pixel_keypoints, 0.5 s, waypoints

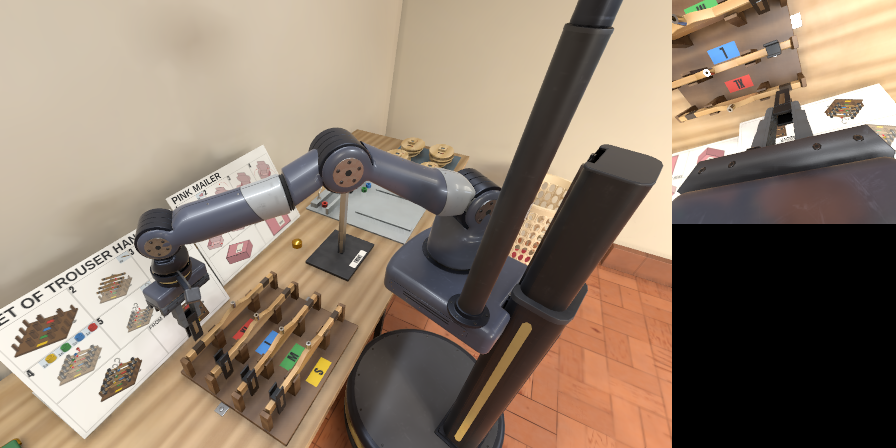R -311 195 711, -4 80 60, -49 51 -71, 23. Base. Camera 776, 4 -80 -60

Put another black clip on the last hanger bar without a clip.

R339586507357639496349649519 B500500500
